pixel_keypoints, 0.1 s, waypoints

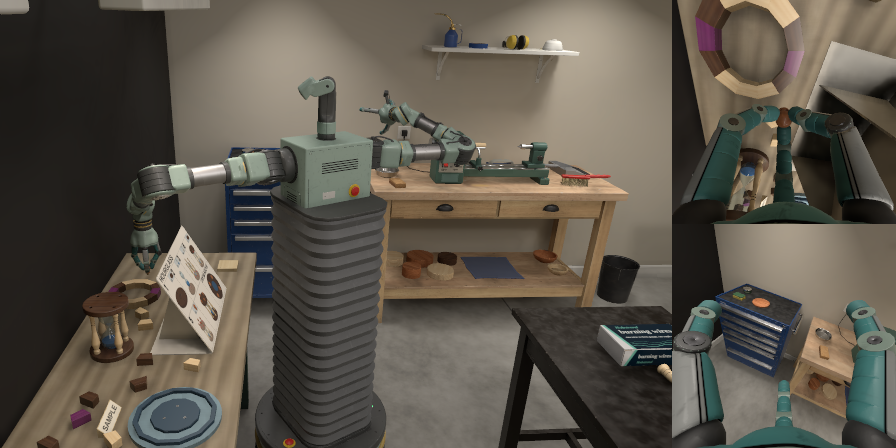R 187 -487 2417, -39 -17 91, 89 19 41, 142, tips 0 -82 147, 71 41 147, -71 41 147. L -666 152 1916, -4 93 37, 67 -25 70, 13, tips 0 14 146, 13 -7 146, -13 -7 146. Base. Camera 1014, 4 -93 -37

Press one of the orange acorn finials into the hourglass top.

R554335500 L294517453300564452294568456t500487493i481510488m517509489 B500500500
